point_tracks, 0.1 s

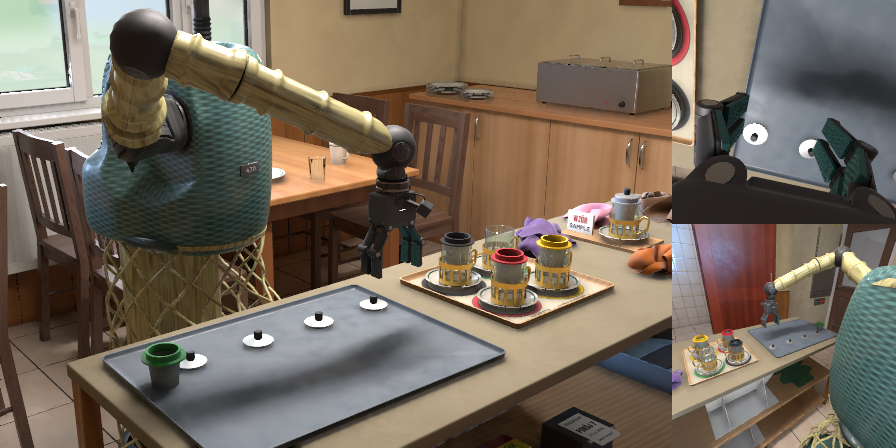R 109 80 1596, 1 96 28, -78 18 -60, 92. Base. Camera 669, -1 -96 -29
0: (391.4, 204.7, 1.563)
1: (411.6, 258.2, 1.630)
2: (369.0, 270.5, 1.563)
base: (0.000, 0.000, 0.000)

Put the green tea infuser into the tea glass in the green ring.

0: (362.2, 212.1, 1.530)
1: (383.5, 266.7, 1.597)
2: (338.8, 279.2, 1.530)
